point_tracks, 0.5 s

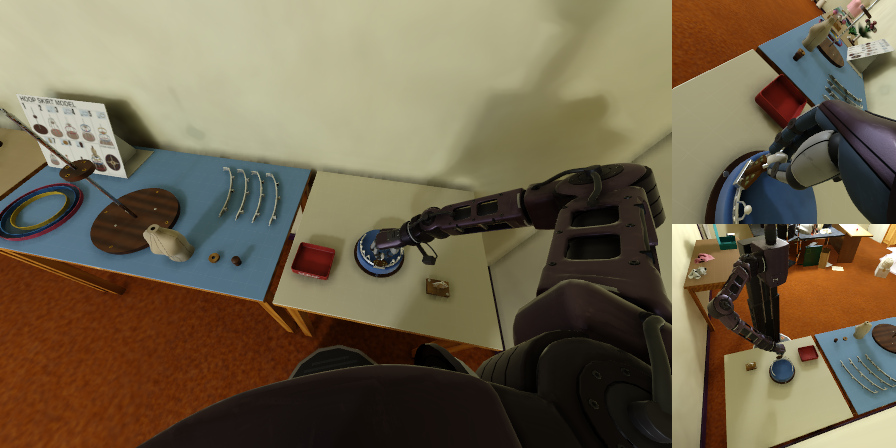R 140 94 690, 0 56 83, -99 -13 9, 7, tips 12 30 104, 20 48 105, 5 50 106, -8 36 48, -18 35 43. Base. Head -10 56. Camera 752, 0 -56 -83
0: (389.5, 233.5, 0.590)
1: (386.4, 255.0, 0.688)
2: (377.3, 253.7, 0.691)
3: (0.012, 0.030, 0.104)
4: (0.020, 0.048, 0.105)
5: (0.005, 0.050, 0.106)
6: (-0.008, 0.036, 0.048)
7: (-0.018, 0.035, 0.043)
base: (0.000, 0.000, 0.000)
head: (-0.173, 0.976)

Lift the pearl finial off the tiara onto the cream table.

0: (389.6, 233.3, 0.589)
1: (384.3, 256.3, 0.685)
2: (379.1, 251.9, 0.693)
3: (0.014, 0.044, 0.099)
4: (0.019, 0.042, 0.103)
5: (0.005, 0.042, 0.102)
6: (-0.008, 0.035, 0.048)
head: (-0.173, 0.975)
